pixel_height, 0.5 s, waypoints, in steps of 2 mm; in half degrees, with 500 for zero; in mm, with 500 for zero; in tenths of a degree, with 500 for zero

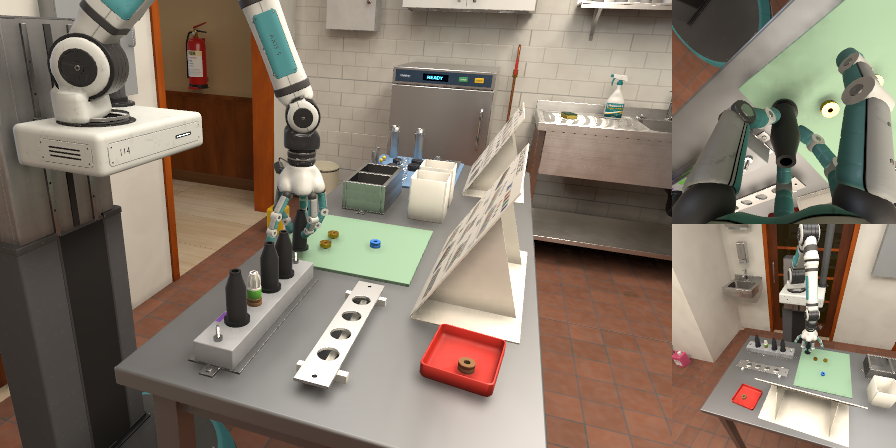R -64 417 1040, -1 100 -1, 95 0 -33, 26, tips 0 -21 146, 90 -29 145, 13 18 146, -12 17 146, -89 -29 145. Base. Camera 1348, 1 36 93, 100 -4 0

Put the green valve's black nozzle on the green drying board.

R299235457501500499502t500499500i500500500m500500500r499500500l500500500 B500500500
